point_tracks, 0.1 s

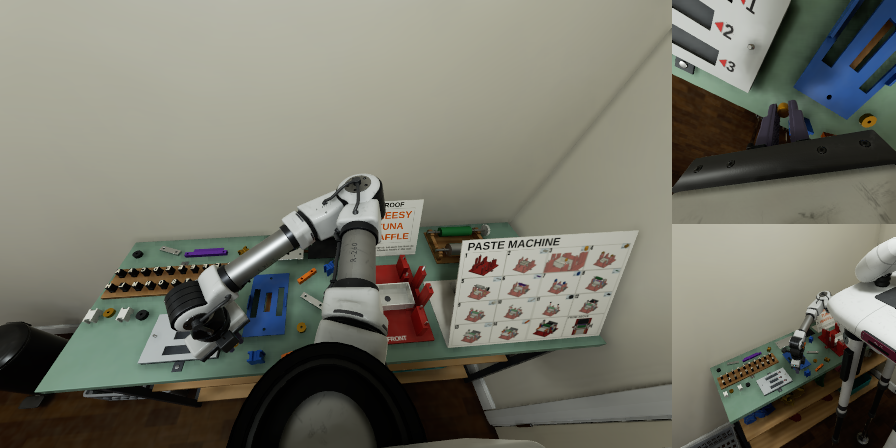R -249 291 549, 0 68 73, 66 -55 51, 14. Base. Camera 654, 0 -68 -73
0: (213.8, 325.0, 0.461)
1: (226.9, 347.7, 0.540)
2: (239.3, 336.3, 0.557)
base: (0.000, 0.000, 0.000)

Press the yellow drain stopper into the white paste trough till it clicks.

0: (222.5, 302.8, 0.451)
1: (237.0, 326.8, 0.534)
2: (244.6, 320.7, 0.543)
